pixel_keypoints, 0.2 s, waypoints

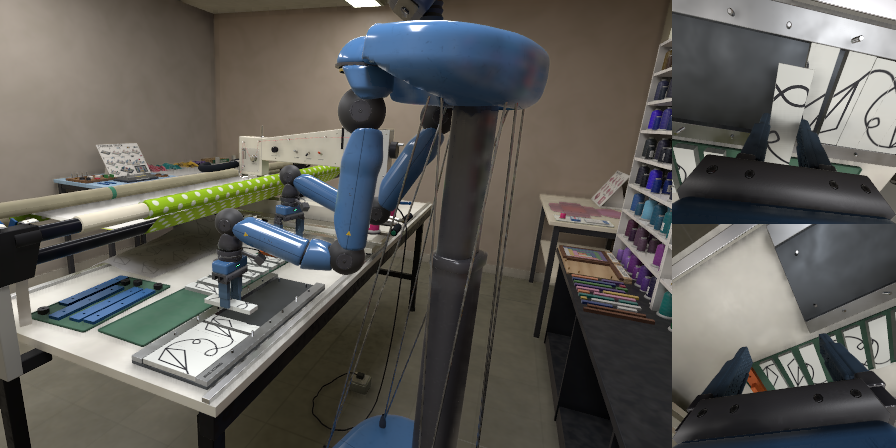R -167 51 1471, -5 97 25, -61 17 -77, 94. L -292 211 1140, -5 97 25, -39 21 -89, 38. Base. Camera 1422, 5 -97 -25

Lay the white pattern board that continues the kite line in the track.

R453471500463515500441524500 L405558505400623509411613502 B500500500
